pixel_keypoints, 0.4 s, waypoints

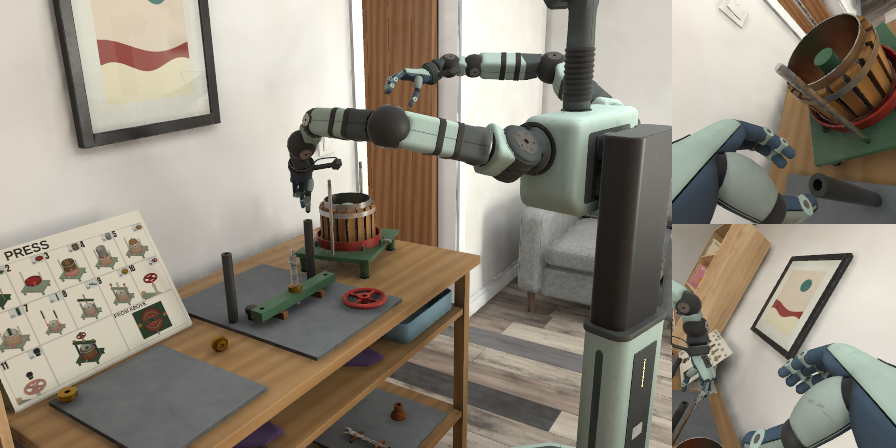R 185 -366 1738, -42 87 -23, -85 -47 -24, 60, tips 12 3 105, 17 75 105, 4 75 106, -10 76 102. L -77 -47 1587, 4 96 28, 16 27 -95, 38, tips 13 -14 104, 20 -65 105, 5 -65 105, -8 -34 56. Base. Camera 643, -5 -95 -30

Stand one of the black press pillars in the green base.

R580257500i500500500m500500500r500500500 L469431507473502507471493507t500500500i500499500m499500500r500500500 B500500500
